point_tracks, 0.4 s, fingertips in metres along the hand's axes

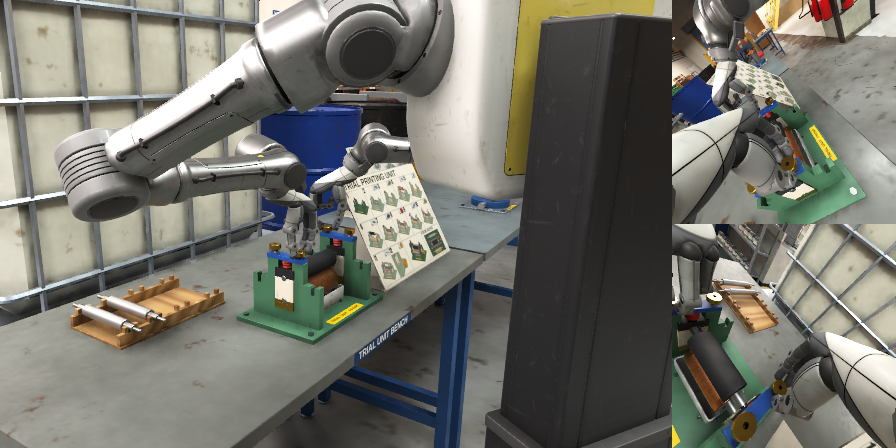R -23 0 1381, -2 96 26, -98 -7 17, 21, tips 15 30 135, 26 68 136, 6 66 136, -11 43 71. L -75 52 1184, -2 96 27, -51 22 -83, 20, tips 15 -30 135, 26 -67 136, 7 -67 136, -11 -43 71. Base. Camera 539, 2 -97 -26
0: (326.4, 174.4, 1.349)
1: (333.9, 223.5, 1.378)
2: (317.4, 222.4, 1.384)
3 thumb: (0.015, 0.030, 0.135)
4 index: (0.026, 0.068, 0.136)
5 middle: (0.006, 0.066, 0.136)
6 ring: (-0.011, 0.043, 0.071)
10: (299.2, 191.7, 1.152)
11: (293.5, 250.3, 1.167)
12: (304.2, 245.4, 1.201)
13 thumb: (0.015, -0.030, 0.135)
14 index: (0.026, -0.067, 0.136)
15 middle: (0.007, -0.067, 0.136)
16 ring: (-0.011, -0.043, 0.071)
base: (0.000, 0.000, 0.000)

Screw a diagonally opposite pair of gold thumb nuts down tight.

0: (326.3, 174.5, 1.349)
1: (329.8, 223.4, 1.378)
2: (321.3, 222.7, 1.383)
3 thumb: (0.019, 0.064, 0.121)
4 index: (0.023, 0.050, 0.130)
5 middle: (0.006, 0.052, 0.129)
6 ring: (-0.011, 0.043, 0.068)
10: (299.0, 192.1, 1.152)
11: (295.7, 249.5, 1.175)
12: (301.9, 247.1, 1.192)
13 thumb: (0.021, -0.077, 0.112)
14 index: (0.022, -0.045, 0.126)
15 middle: (0.006, -0.046, 0.125)
16 ring: (-0.011, -0.043, 0.066)
